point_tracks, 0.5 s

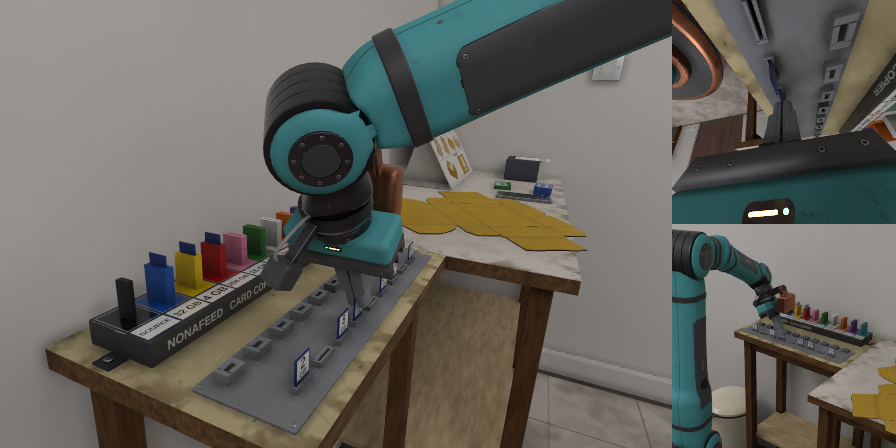R 26 82 488, 18 71 68, -90 -15 40, 1. Camera 258, 4 -96 -29
0: (339.0, 220.1, 0.407)
1: (365.6, 295.2, 0.484)
2: (349.1, 291.3, 0.493)

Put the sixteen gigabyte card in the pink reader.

0: (344.0, 149.3, 0.389)
1: (361.1, 237.0, 0.472)
2: (343.9, 235.1, 0.476)
